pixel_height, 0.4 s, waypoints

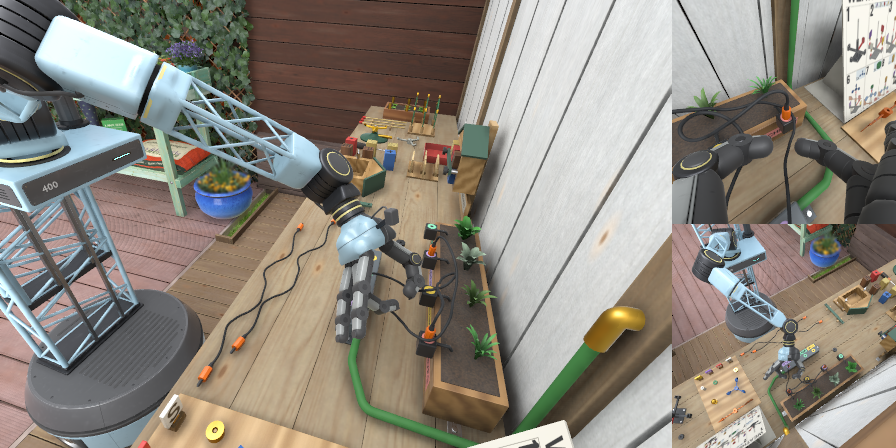R 146 438 402, 55 58 -61, -75 2 -66, 25, tips 0 -25 158, 30 125 156, 0 23 160, -30 125 157. Camera 586, 3 56 83, 100 -5 0

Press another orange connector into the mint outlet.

R366261145536527532501t500500500i500499500m500500500r500500500
